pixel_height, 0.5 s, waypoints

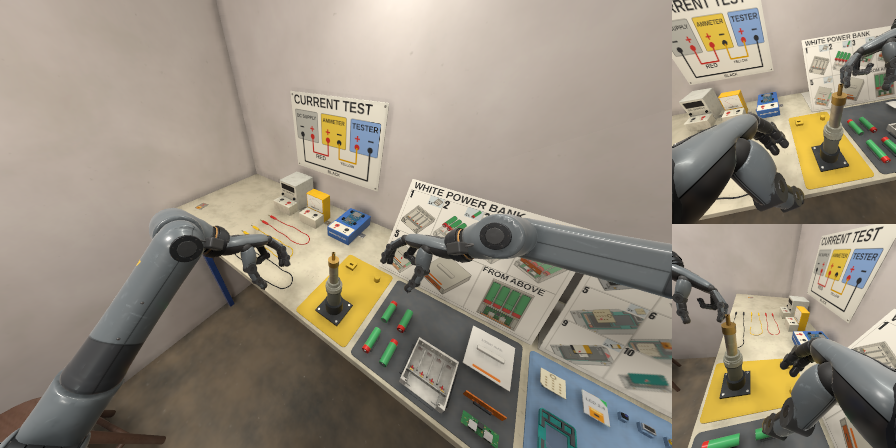R 145 409 344, -42 89 -15, -37 -1 93, 70, tips 16 4 123, 28 90 124, 6 90 124, -13 40 66. L -152 424 356, 41 89 -23, -46 -2 -89, 60, tips 17 -8 124, 27 -85 125, 6 -85 125, -13 -40 66. Base. Head 3 38. Camera 573, 0 61 79, 100 0 0

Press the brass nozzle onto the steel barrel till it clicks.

R396273157500500500500t500501500i500500500m500500500r500500499 L272271149500500500499t500500500i500500500m500500500r500500501
